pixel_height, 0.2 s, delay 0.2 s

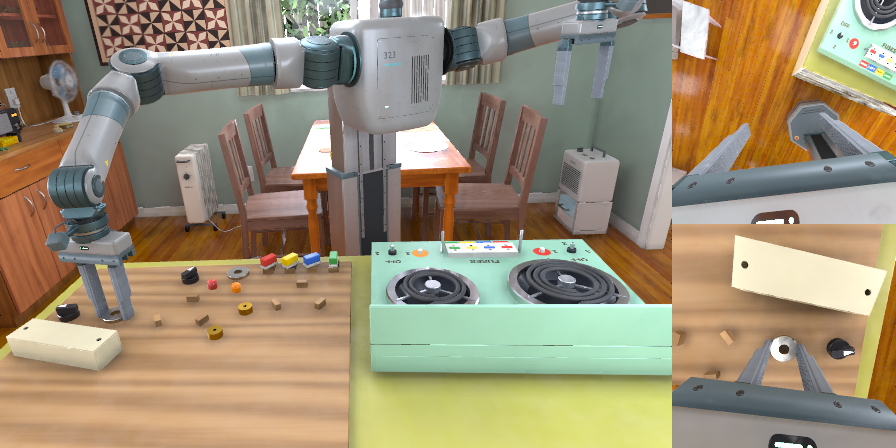R -466 485 735, 0 100 0, -98 0 21, 47. L 572 177 1095, 0 100 0, -89 0 -46, 128. Base. Camera 507, -2 40 92, 100 5 0

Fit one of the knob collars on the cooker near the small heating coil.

R126297047500500500490 L578095330 B500500500
